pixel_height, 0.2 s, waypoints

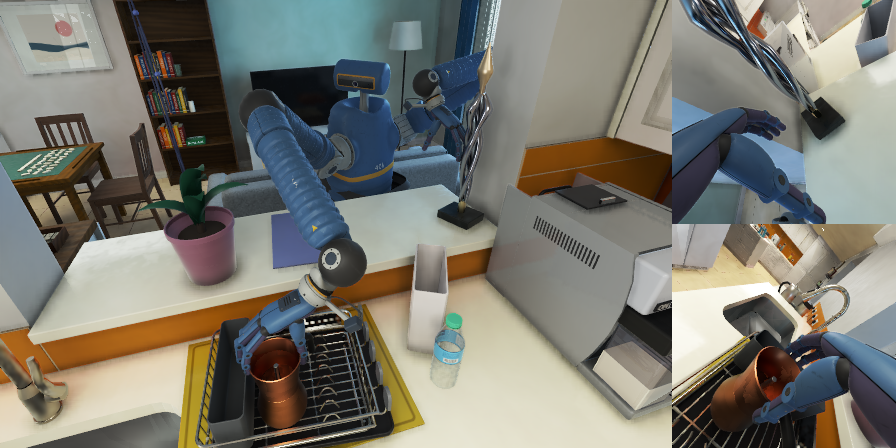R -128 570 434, -17 98 -7, -94 -18 -27, 90, tips 14 -2 146, 23 103 142, 6 102 143, -11 97 138. L 347 426 1145, 0 100 0, -68 0 73, 116, tips 15 27 139, 23 -111 142, 6 -111 142, -10 -112 137. Camera 755, -2 52 85, 100 4 0

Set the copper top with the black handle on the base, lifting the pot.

R280361181501519499485t502539501i498467499m501482499r501495500 L441151329
